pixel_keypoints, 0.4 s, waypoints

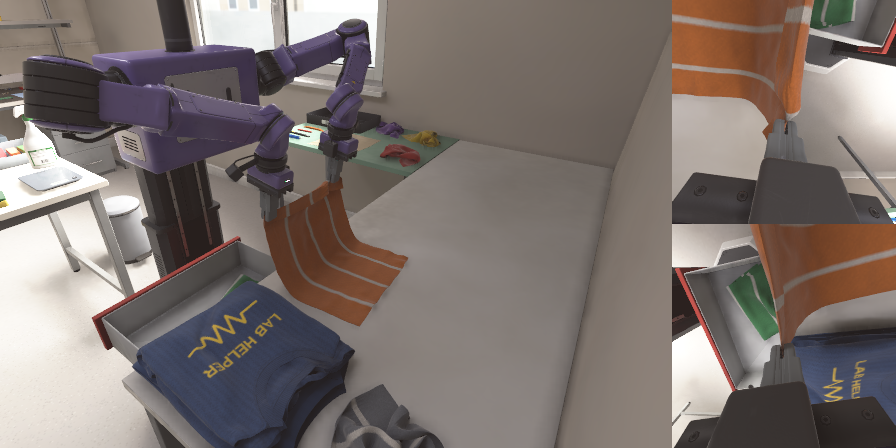R -155 -24 866, -13 80 58, 80 43 -42, 3. L -7 -132 1047, -14 80 58, -80 -44 41, 2. Base. Camera 1416, 0 -86 -50

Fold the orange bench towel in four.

R434416503429482502434486505 L502370502493427501498431504 B500500500
